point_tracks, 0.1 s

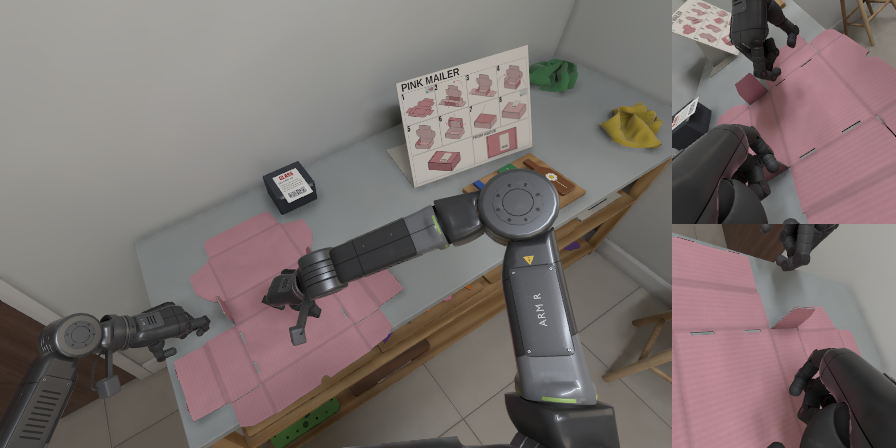R -85 187 782, 20 54 81, -94 -12 31, 29, tips 16 17 107, 16 78 107, 6 44 74, -10 40 66, -21 39 59. L -305 247 753, 12 59 80, -80 53 -27, 29, tips 16 -16 107, 16 -77 108, 6 -44 74, -10 -40 66, -21 -39 60. Base. Camera 1561, -8 -62 -78
0: (277.0, 287.9, 0.684)
1: (306.0, 312.4, 0.774)
2: (285.2, 308.0, 0.789)
3: (0.016, 0.017, 0.107)
4: (0.016, 0.078, 0.107)
5: (0.006, 0.044, 0.074)
6: (-0.010, 0.040, 0.066)
7: (-0.021, 0.039, 0.059)
10: (158.4, 321.1, 0.657)
11: (176.9, 350.0, 0.747)
12: (198.4, 335.3, 0.760)
13: (0.016, -0.016, 0.107)
14: (0.016, -0.077, 0.108)
15: (0.006, -0.044, 0.074)
16: (-0.010, -0.040, 0.066)
17: (-0.021, -0.039, 0.060)
base: (0.000, 0.000, 0.000)

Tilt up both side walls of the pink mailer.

0: (295.6, 274.0, 0.703)
1: (321.6, 298.0, 0.796)
2: (300.0, 297.5, 0.806)
10: (154.6, 333.3, 0.650)
11: (173.8, 360.9, 0.739)
12: (195.7, 346.0, 0.752)
13: (0.015, -0.016, 0.107)
16: (-0.010, -0.041, 0.066)
17: (-0.020, -0.039, 0.059)
